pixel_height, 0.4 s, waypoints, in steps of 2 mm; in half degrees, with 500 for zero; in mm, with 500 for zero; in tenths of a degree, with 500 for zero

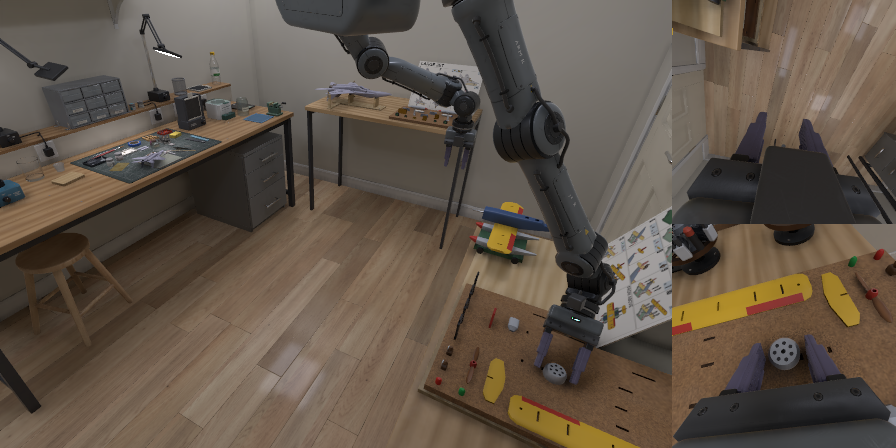R 460 667 485, -42 67 -61, -82 0 57, 56. L 428 544 1234, 0 100 0, -92 0 39, 48. Base. Camera 1534, 1 55 84, 100 -1 0

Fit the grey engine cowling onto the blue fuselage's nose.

R555369434500500500453 L454162495 B500500500
